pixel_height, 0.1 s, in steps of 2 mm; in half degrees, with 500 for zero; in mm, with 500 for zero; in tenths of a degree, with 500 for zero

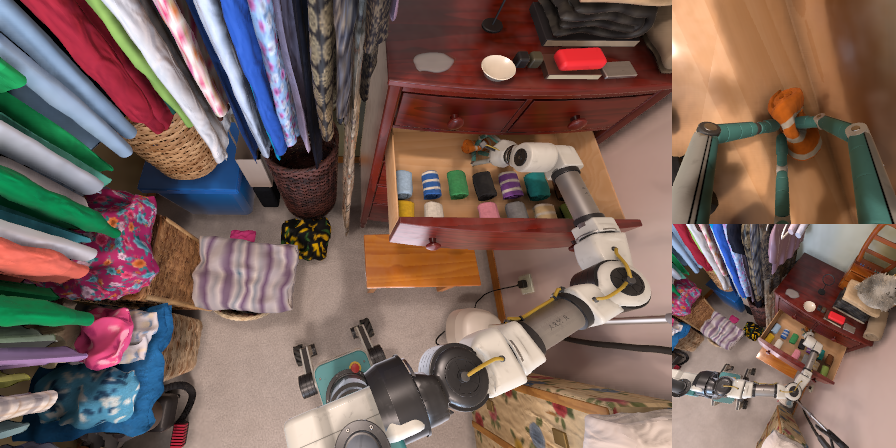R 509 883 623, -5 78 63, 77 -37 52, 16, tips 0 -13 197, 16 10 199, -11 3 197. Base. Camera 1670, 0 93 36, 100 1 0

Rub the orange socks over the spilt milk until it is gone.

R476150393500500500484t500513496i477486490m518493493 B500500500
